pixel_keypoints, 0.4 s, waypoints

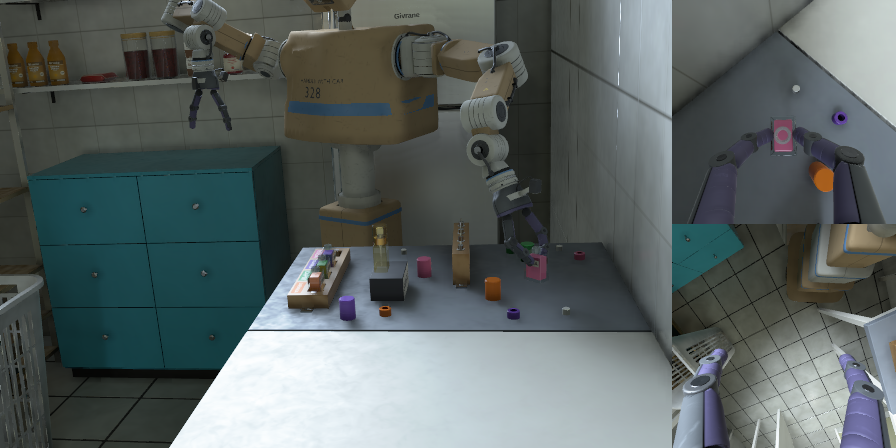R -349 -275 2082, 7 96 27, 78 11 -62, 126, tips 0 -74 146, 0 74 147. L 394 64 1488, 37 92 -15, -79 22 -58, 21, tips 0 18 145, 0 -19 146. Base. Camera 581, -7 -96 -27

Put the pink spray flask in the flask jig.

R369286500357349500392352500t500500500i500500500 L640422523655505525665502516t500472486i500540477 B500500500
